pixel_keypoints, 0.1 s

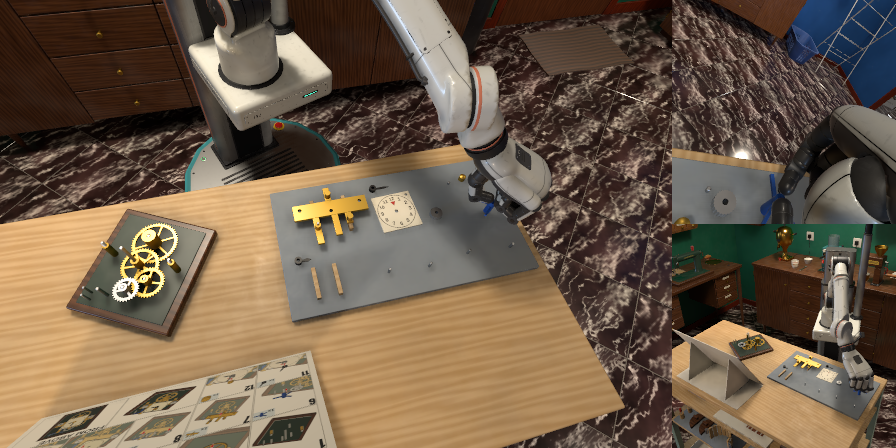R 318 -39 740, 0 49 87, 97 21 -11, 0, tips 24 52 155, 26 79 157, 9 61 93, -14 58 83, -30 58 75. Base. Camera 661, 5 -49 -87

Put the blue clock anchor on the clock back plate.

R688400463655458468665461468t501507497i501494497m500501497r500501498l500501498
